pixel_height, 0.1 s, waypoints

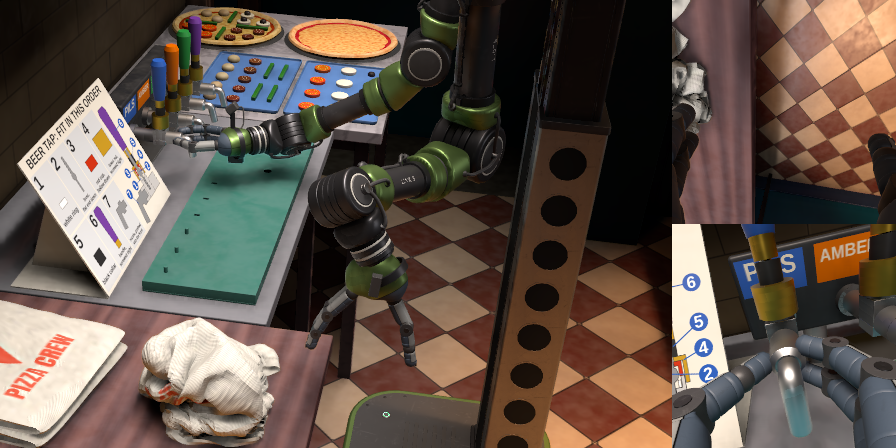R -276 911 1924, -98 9 19, 20 11 97, 16, tips 0 -16 144, 12 17 146, -12 17 147. L 90 883 1180, -12 98 -15, 99 10 -13, 126, tips 0 75 145, 12 -74 147, -12 -74 147. Base. Camera 994, 3 50 87, 100 -6 0

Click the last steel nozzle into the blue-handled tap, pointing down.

R176137085500500500486t500528485i500476489m500474488 L360346111501500499500 B500500500
